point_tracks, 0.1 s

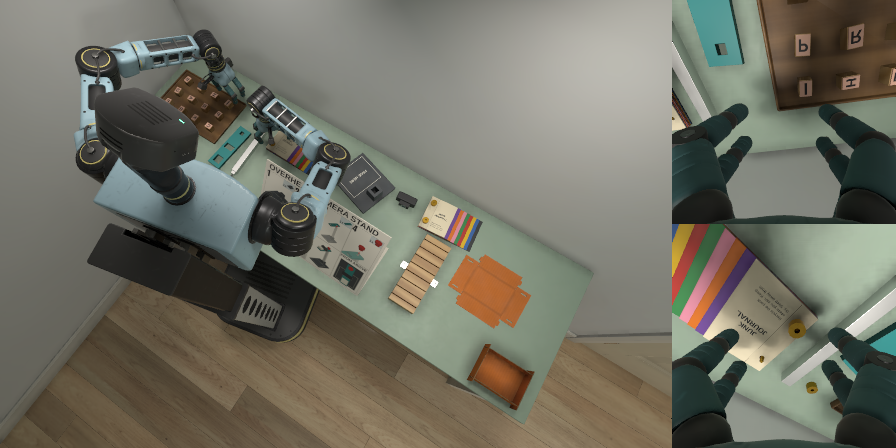R -218 -317 1343, 1 22 98, -99 16 -3, 83, tips 18 -50 131, 19 49 131, -19 48 131, -19 -48 131. L -373 -471 1344, 5 27 96, -74 -63 21, 65, tips 19 40 132, 19 -41 131, -19 -41 131, -19 42 131. Base. Camera 2009, -2 -30 -95
0: (267.0, 116.8, 1.225)
1: (287.7, 131.1, 1.344)
2: (258.8, 135.7, 1.341)
3: (0.018, -0.050, 0.131)
4: (0.019, 0.049, 0.131)
5: (-0.019, 0.048, 0.131)
6: (-0.019, -0.048, 0.131)
10: (217.8, 67.3, 1.228)
11: (221.3, 83.0, 1.353)
12: (237.9, 96.5, 1.335)
13: (0.019, 0.040, 0.132)
14: (0.019, -0.041, 0.131)
15: (-0.019, -0.041, 0.131)
16: (-0.019, 0.042, 0.131)
base: (0.000, 0.000, 0.000)

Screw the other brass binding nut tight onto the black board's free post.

0: (284.9, 122.4, 1.211)
1: (300.1, 130.8, 1.337)
2: (274.0, 144.5, 1.322)
4: (0.019, 0.050, 0.131)
5: (-0.019, 0.050, 0.131)
6: (-0.019, -0.050, 0.131)
10: (238.1, 76.5, 1.252)
11: (239.4, 94.6, 1.372)
12: (256.2, 99.0, 1.365)
13: (0.019, 0.029, 0.132)
14: (0.019, -0.029, 0.131)
15: (-0.019, -0.029, 0.131)
16: (-0.019, 0.031, 0.131)
